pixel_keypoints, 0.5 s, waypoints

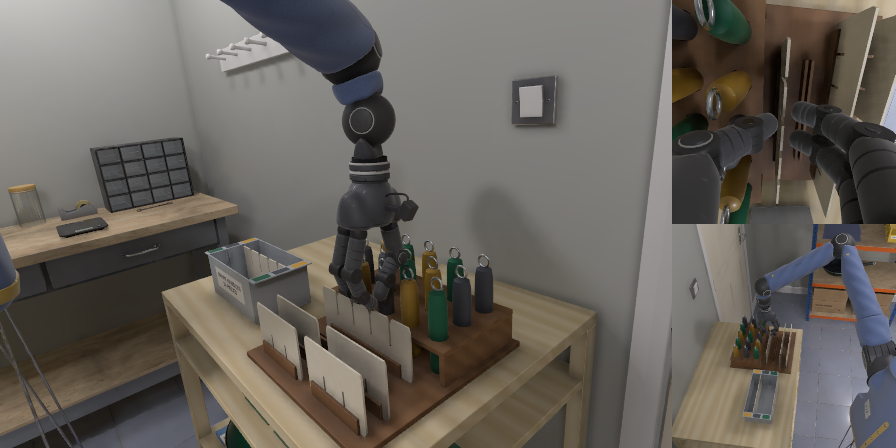R 57 107 660, 4 97 24, -80 17 -58, 12, tips 0 -18 177, 15 16 178, -15 16 178. Base. Camera 432, -10 -95 -28

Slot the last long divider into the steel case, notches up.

R535518511545620514528631510t500500500i500500500m500500500 B500500500
